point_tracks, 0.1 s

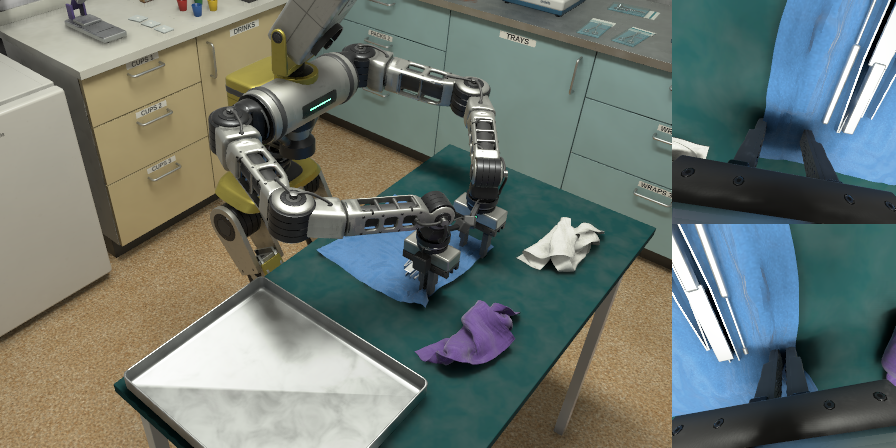R 197 138 1433, 0 79 61, 76 40 -51, 7. L 319 54 1540, -1 78 62, -76 -41 51, 42. Base. Camera 1003, 1 -79 -62
0: (431.3, 243.9, 1.359)
1: (420.9, 283.8, 1.440)
2: (431.4, 289.5, 1.426)
10: (479.8, 204.8, 1.465)
11: (460.9, 240.5, 1.556)
12: (484.0, 251.9, 1.524)
base: (0.000, 0.000, 0.000)

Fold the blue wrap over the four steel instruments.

0: (431.0, 245.4, 1.362)
1: (420.6, 285.3, 1.442)
2: (430.4, 290.7, 1.429)
10: (479.8, 205.2, 1.466)
11: (460.9, 240.9, 1.556)
12: (484.0, 252.3, 1.525)
